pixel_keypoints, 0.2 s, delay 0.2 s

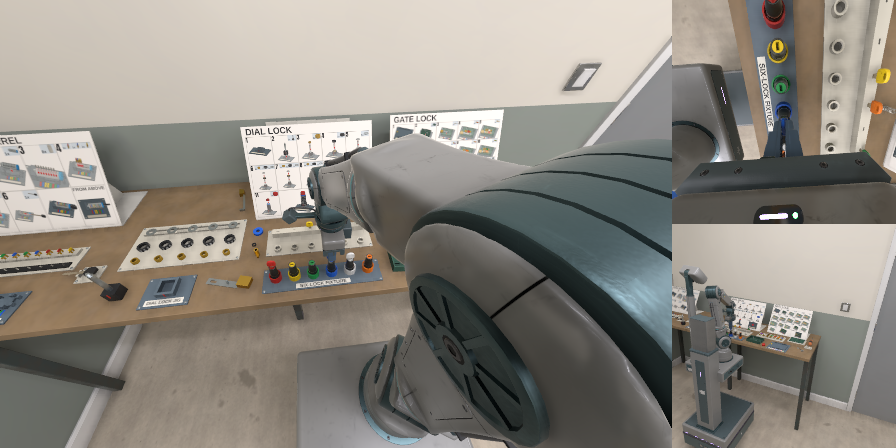R -12 78 577, -1 68 74, -12 -73 67, 4. Base. Head -7 46. Camera 562, 0 -69 -72

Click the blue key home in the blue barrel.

R494501515495557503494538521 B500500500 E500500
